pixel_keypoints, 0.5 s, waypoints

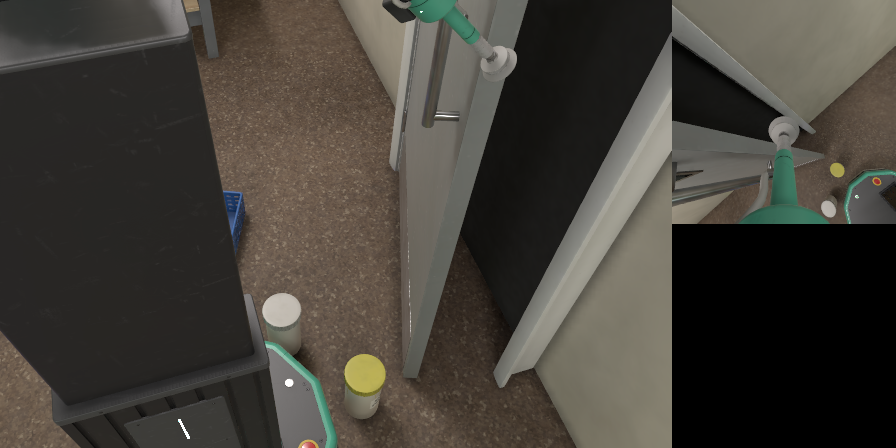R 194 -188 745, 67 35 66, -25 94 -24, 40. Camera 1684, 2 -60 -80

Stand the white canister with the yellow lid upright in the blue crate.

R631221556701246528692315538
